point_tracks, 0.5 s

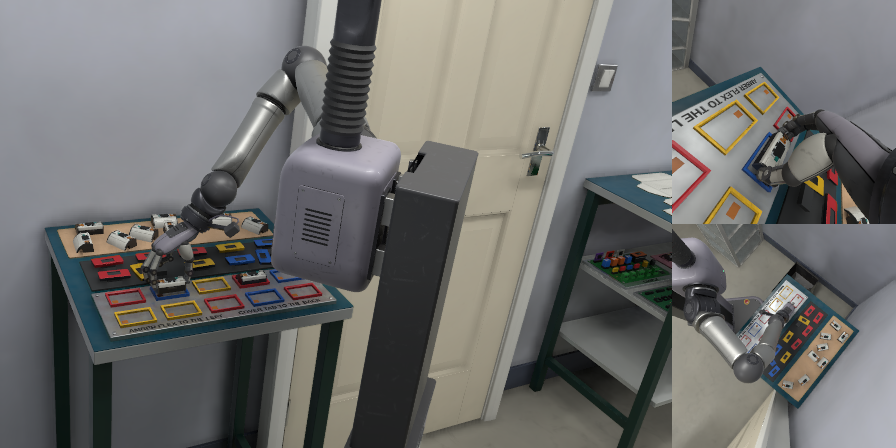R -321 109 1431, -10 93 35, -87 9 -49, 51, tips 13 7 105, 20 71 106, 6 71 105, -8 36 47. Base. Camera 1626, 13 -90 -41
0: (170.4, 221.6, 1.389)
1: (186.9, 277.1, 1.448)
2: (151.1, 281.8, 1.414)
3: (0.013, 0.007, 0.105)
4: (0.020, 0.071, 0.106)
5: (0.006, 0.071, 0.105)
6: (-0.008, 0.036, 0.047)
base: (0.000, 0.000, 0.000)

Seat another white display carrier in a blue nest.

0: (170.8, 227.1, 1.396)
1: (183.6, 282.7, 1.451)
2: (155.3, 286.4, 1.424)
3: (0.014, 0.025, 0.103)
4: (0.019, 0.062, 0.105)
5: (0.005, 0.062, 0.104)
